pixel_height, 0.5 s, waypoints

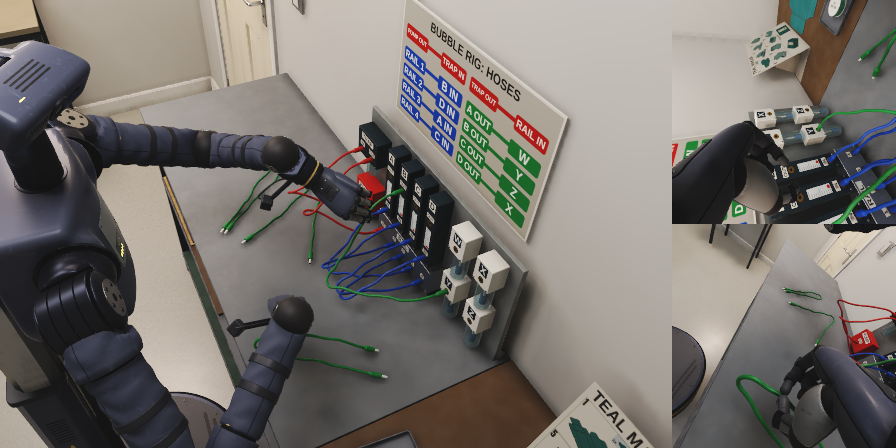R -114 1044 711, 0 100 -1, -23 1 97, 0, tips 17 37 107, 19 52 109, 7 45 63, -10 43 56, -22 42 51. L 58 871 904, 61 68 40, -55 0 84, 11, tips 15 -28 124, 15 -66 125, 6 -43 74, -10 -40 66, -21 -39 59. Base. Camera 1157, 0 71 71, 100 0 0

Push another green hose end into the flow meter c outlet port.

R270339037500521499501t501509495i502491495m500499501r500500500l501499501 L362211286500500500499t500500500i500500500m500499499r500500500l499500499 B500500500
